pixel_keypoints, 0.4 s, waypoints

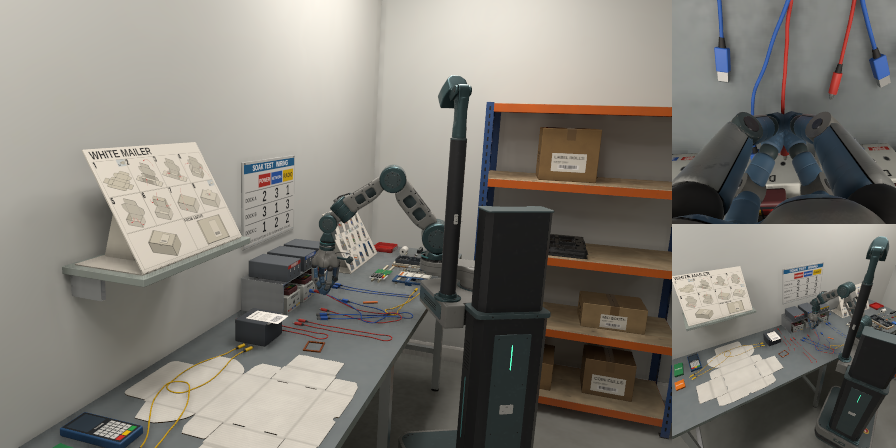R -46 249 2138, -8 97 21, -93 1 -36, 0, tips 0 -8 160, 9 0 161, 0 7 160, -9 0 160. Base. Camera 731, 3 -98 -20

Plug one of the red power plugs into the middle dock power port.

R484556507485599507480600507t500543463i444500439m500446440r553500441 B500500500
